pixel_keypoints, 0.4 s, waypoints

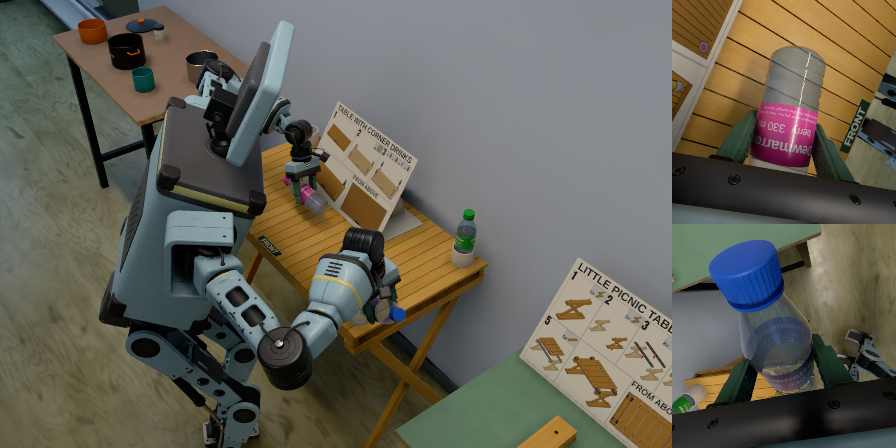R 107 201 1724, 23 76 61, -82 49 -30, 56. L -94 -85 2352, 10 95 30, -67 29 -69, 56. Base. Camera 2251, -1 -77 -63

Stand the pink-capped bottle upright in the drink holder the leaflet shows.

R535573500556616499534639500 L473378482464437480472431484 B500500500
